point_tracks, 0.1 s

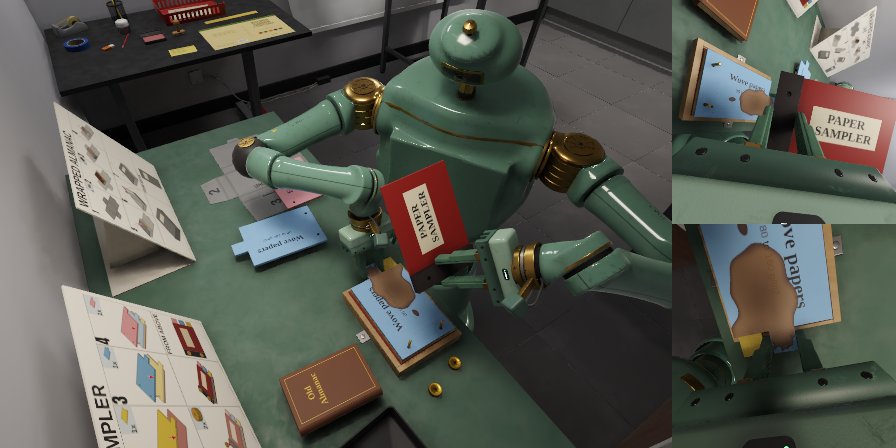R 79 98 893, 14 82 56, -85 38 -35, 33. L 189 79 680, -72 12 68, -34 -92 -19, 31. Base. Camera 773, 0 -68 -74
0: (365.0, 223.0, 0.827)
1: (379.9, 261.9, 0.903)
2: (360.3, 272.0, 0.884)
10: (518.9, 265.8, 0.598)
11: (441.7, 255.8, 0.675)
12: (450.2, 282.8, 0.685)
base: (0.000, 0.000, 0.000)

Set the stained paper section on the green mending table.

0: (365.1, 222.1, 0.824)
1: (373.9, 264.4, 0.894)
2: (366.5, 268.2, 0.887)
10: (519.0, 265.8, 0.598)
11: (444.4, 264.1, 0.678)
12: (447.7, 274.6, 0.682)
